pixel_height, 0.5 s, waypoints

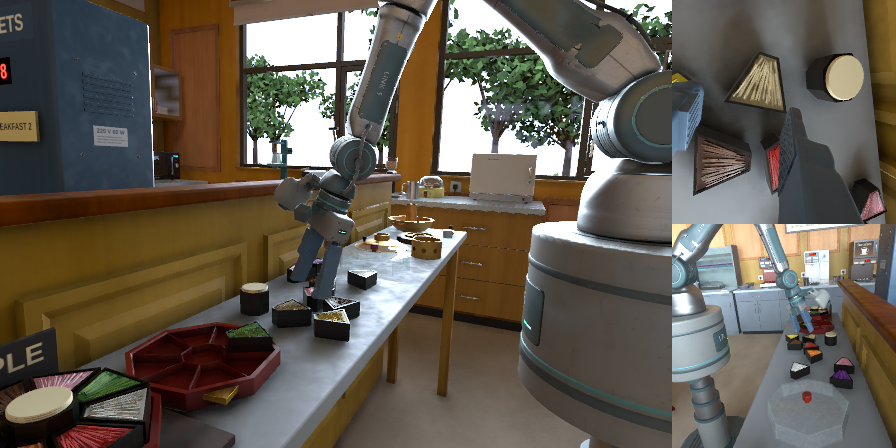R -62 225 775, -37 93 7, -52 -27 81, 68. Base. Camera 309, 0 15 99, 100 -3 0

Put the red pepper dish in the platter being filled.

R314269084484539512500 B500500500
